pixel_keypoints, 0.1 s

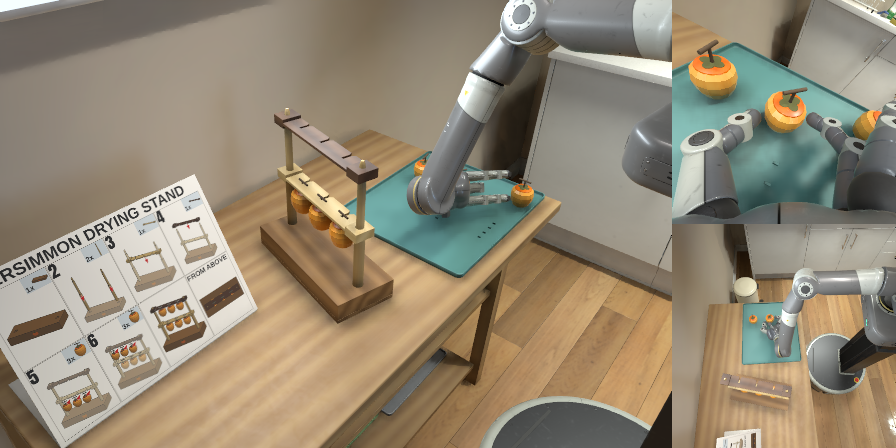R 319 -97 1482, 41 -12 91, 91 1 -41, 62, tips 0 -44 176, 30 125 157, 0 42 178, -30 122 159. Camera 1622, 1 -81 -58

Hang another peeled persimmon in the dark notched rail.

R609448500606444499633443501t500505500i500500500m500495500r500503497
